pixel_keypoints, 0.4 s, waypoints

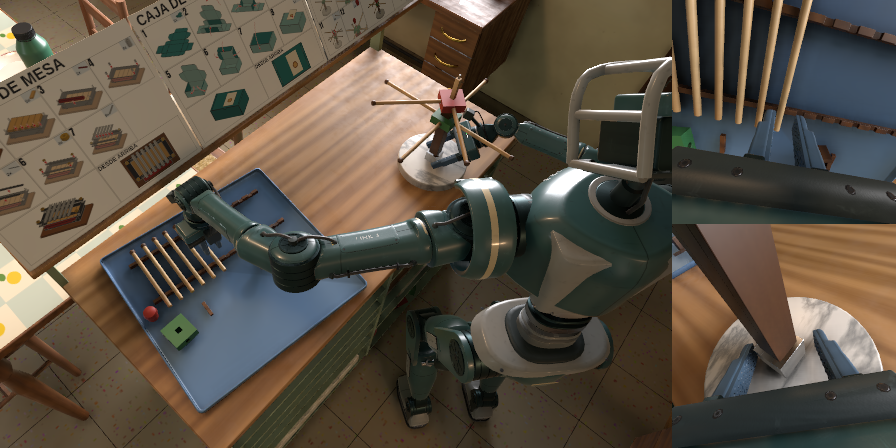R 280 -200 1397, -87 31 38, -7 -84 53, 67. L -298 53 1166, -4 54 84, 77 -52 37, 22. Base. Camera 1916, 4 -54 -84

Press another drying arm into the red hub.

R634379512598422515593388515 L365490508382524507367537507 B500500500
